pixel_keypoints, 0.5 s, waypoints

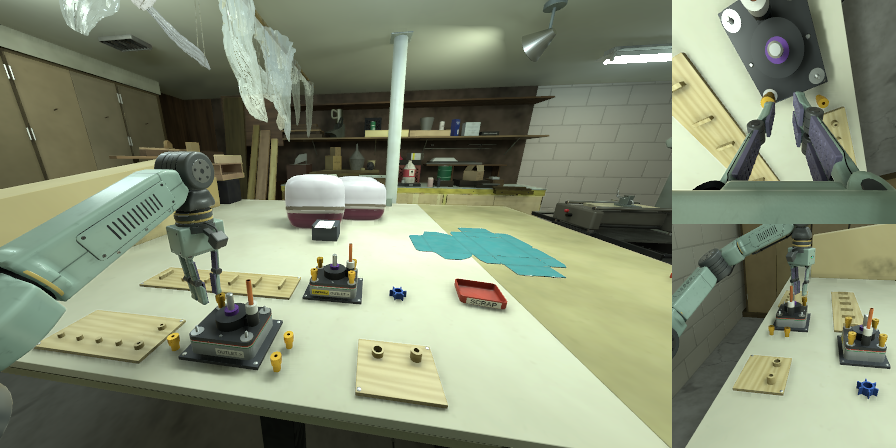R -273 139 477, 0 96 28, -53 24 -81, 23. Base. Camera 371, 0 -96 -28

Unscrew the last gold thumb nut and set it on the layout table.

R370509519389587489368589549 B500500500
